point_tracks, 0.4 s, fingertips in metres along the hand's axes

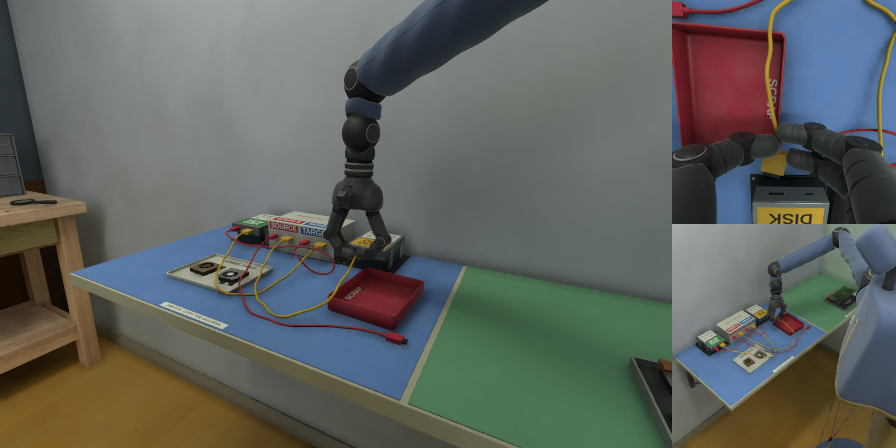R 40 72 742, -4 97 25, -86 -16 48, 2, tips 0 -16 158, 15 2 158, -15 13 160. Base. Camera 332, 2 -97 -26
0: (356.1, 202.3, 0.711)
1: (357.7, 257.0, 0.736)
2: (348.9, 255.0, 0.747)
3 thumb: (0.000, -0.016, 0.158)
4 index: (0.015, 0.002, 0.158)
5 middle: (-0.015, 0.013, 0.160)
base: (0.000, 0.000, 0.000)

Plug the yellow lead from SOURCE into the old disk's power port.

0: (361.5, 210.6, 0.741)
1: (362.8, 262.5, 0.769)
2: (354.5, 261.0, 0.776)
3 thumb: (0.000, -0.008, 0.153)
4 index: (0.015, -0.002, 0.156)
5 middle: (-0.015, 0.004, 0.156)
